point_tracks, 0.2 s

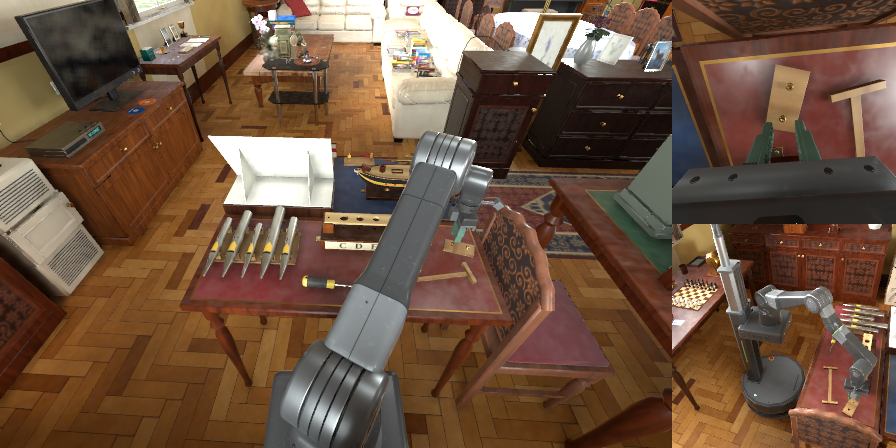R 407 37 1028, 0 73 68, -5 68 -73, 27. Base. Head 0 43. Camera 796, 0 -73 -68
0: (465.7, 206.8, 0.946)
1: (453.8, 229.2, 1.045)
2: (457.1, 239.1, 1.011)
base: (0.000, 0.000, 0.000)
head: (0.000, 0.751)

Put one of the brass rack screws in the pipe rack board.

0: (465.8, 207.1, 0.946)
1: (453.8, 229.3, 1.045)
2: (457.0, 239.2, 1.011)
